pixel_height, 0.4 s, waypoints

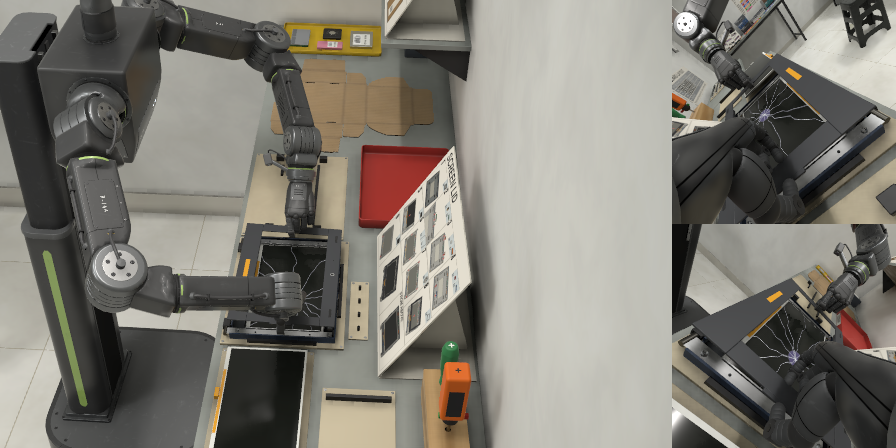R -83 1296 1253, 0 100 0, 5 0 100, 13, tips 14 22 90, 15 56 91, 5 38 52, -9 36 47, -18 35 43. L -71 1295 1537, 0 100 0, 5 0 100, 12, tips 14 -22 91, 14 -56 92, 5 -37 57, -9 -35 51, -18 -34 46. Base. Camera 1340, 1 64 77, 100 -2 0

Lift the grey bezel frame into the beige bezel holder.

R287270043501499498487t501507497i501490496m500500500r500499501l500500500 L297188045500499499488t500498499i501504498m500500500r500500500l500500500 B500500500
